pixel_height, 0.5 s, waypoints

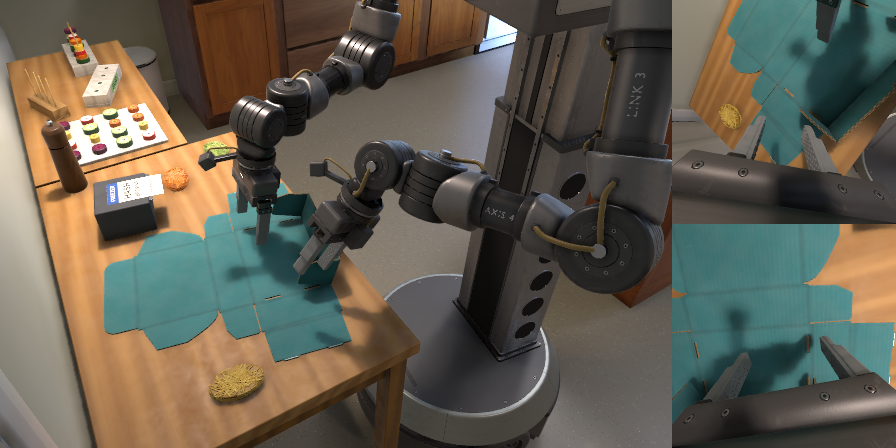R -176 656 778, -17 98 -10, -45 1 89, 96. L -49 612 619, -54 83 -12, 59 48 65, 50. Base. Camera 707, -1 65 76, 100 2 0

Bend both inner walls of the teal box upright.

R244203052500501500500 L304278092515472508546 B500500500
